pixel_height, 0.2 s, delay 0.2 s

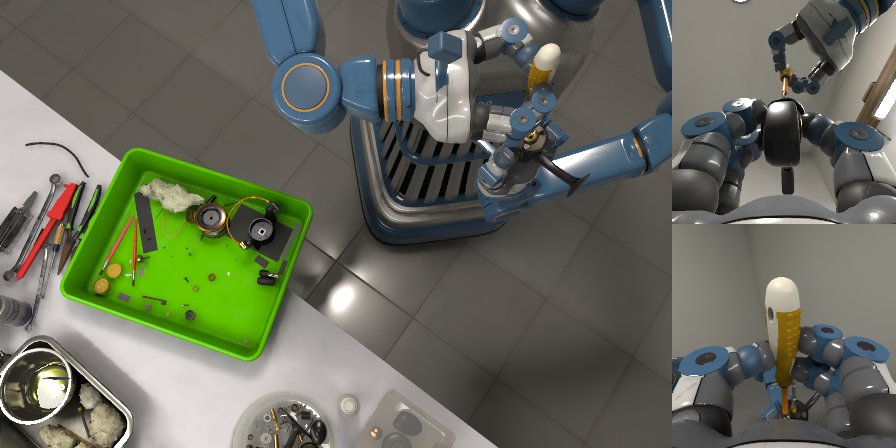R 190 438 285, 99 -14 -2, 1 17 -98, 12, tips 0 -18 107, 15 18 109, -15 16 109. L 227 585 292, -17 -98 -7, -78 18 -60, 23, tips 0 23 115, 15 -22 117, -15 -22 117. Camera 901, 0 95 31, 100 0 0

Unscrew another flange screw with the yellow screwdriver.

R535080464500503500488t500508495i500494497m500496498 L523142317497483498485t500484491i492513493m509513493
